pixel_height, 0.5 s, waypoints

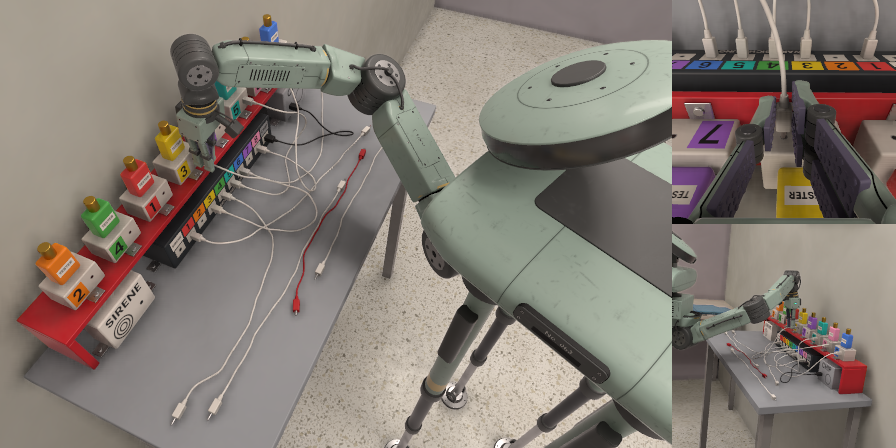R -274 725 716, -14 99 6, -40 0 -92, 13. Base. Camera 894, 0 80 60, 100 0 0

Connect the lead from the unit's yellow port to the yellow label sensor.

R202156169500500501487
